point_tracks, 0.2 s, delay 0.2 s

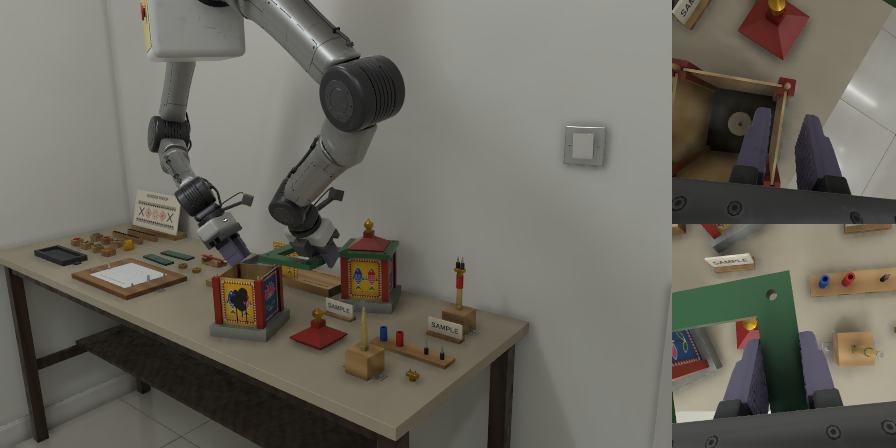R -23 70 1270, 37 65 66, 82 11 -56, 27. L -229 76 1392, 58 81 2, -30 24 -92, 24. Base. Camera 610, -3 -97 -24
0: (301.7, 218.7, 1.191)
1: (315.5, 254.0, 1.283)
2: (333.3, 257.1, 1.257)
10: (207.8, 214.0, 1.390)
11: (233.4, 258.2, 1.372)
12: (241.9, 252.8, 1.413)
base: (0.000, 0.000, 0.000)

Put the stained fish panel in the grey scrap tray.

0: (301.7, 218.6, 1.191)
1: (320.2, 254.7, 1.276)
2: (328.2, 256.1, 1.264)
10: (208.0, 217.2, 1.391)
11: (233.6, 261.4, 1.373)
12: (242.1, 255.9, 1.414)
